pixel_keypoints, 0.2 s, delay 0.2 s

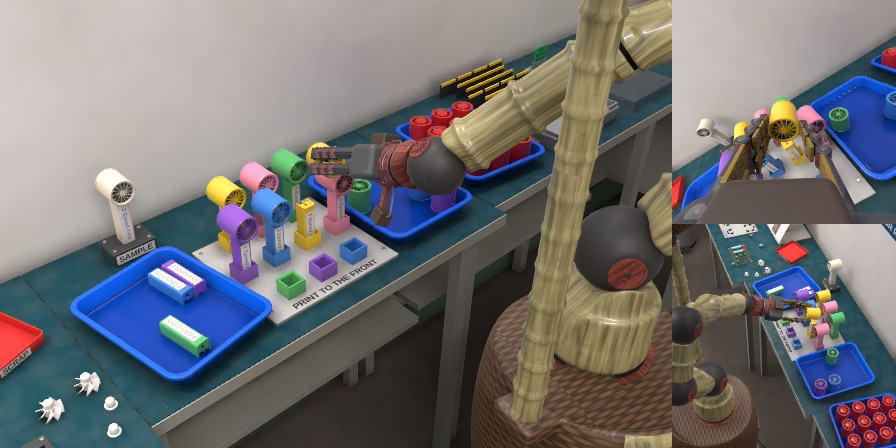R -4 -102 1297, -52 -8 85, 84 11 53, 47. Base. Camera 1660, -1 -82 -58

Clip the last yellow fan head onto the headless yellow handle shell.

R523463539465454527490440525 B500500500
